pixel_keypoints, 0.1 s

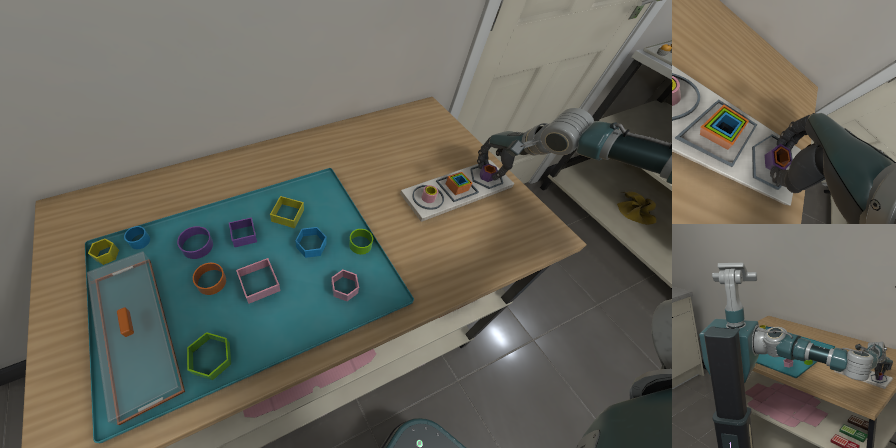R 401 -142 905, -3 59 80, -39 -75 54, 31, tips 15 23 124, 23 69 126, 6 70 125, -10 42 56, -22 42 51. Base. Camera 1493, 3 -60 -80

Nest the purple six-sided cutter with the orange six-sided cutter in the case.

R672362501656424505647410497t500503500i500498500m500499500r500501500l500500500 B500500500
